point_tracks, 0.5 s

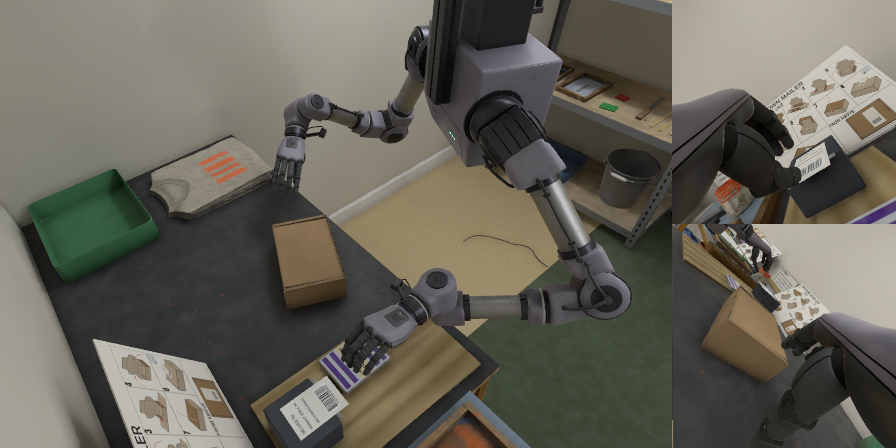R -124 -115 1358, -13 93 33, 0 33 -94, 96, tips 15 -12 123, 26 104 125, 5 106 125, -16 106 122, -39 99 105. L 36 268 921, -54 82 20, 59 20 78, 22, tips 15 -28 124, 22 -66 125, 5 -65 125, -12 -66 122, -32 -67 109. Base. Camera 978, -6 -71 -70
0: (297.2, 143.4, 1.318)
1: (294.6, 179.0, 1.413)
2: (291.1, 189.0, 1.303)
3: (0.015, -0.012, 0.123)
4: (0.026, 0.104, 0.125)
5: (0.005, 0.106, 0.125)
6: (-0.016, 0.106, 0.122)
7: (-0.039, 0.099, 0.105)
10: (386.8, 309.9, 0.898)
11: (359.1, 356.7, 0.938)
12: (347.2, 357.3, 0.905)
13: (0.015, -0.028, 0.124)
14: (0.022, -0.066, 0.125)
15: (0.005, -0.065, 0.125)
16: (-0.012, -0.066, 0.122)
17: (-0.032, -0.067, 0.109)
base: (0.000, 0.000, 0.000)

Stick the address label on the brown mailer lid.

0: (297.2, 143.6, 1.318)
1: (294.5, 179.3, 1.412)
2: (291.0, 189.2, 1.303)
3: (0.015, -0.011, 0.123)
4: (0.026, 0.105, 0.125)
6: (-0.016, 0.105, 0.122)
7: (-0.040, 0.102, 0.103)
10: (378.2, 329.9, 0.927)
11: (349.9, 374.7, 0.963)
12: (338.6, 375.3, 0.930)
13: (0.015, -0.028, 0.125)
14: (0.022, -0.065, 0.125)
16: (-0.013, -0.066, 0.122)
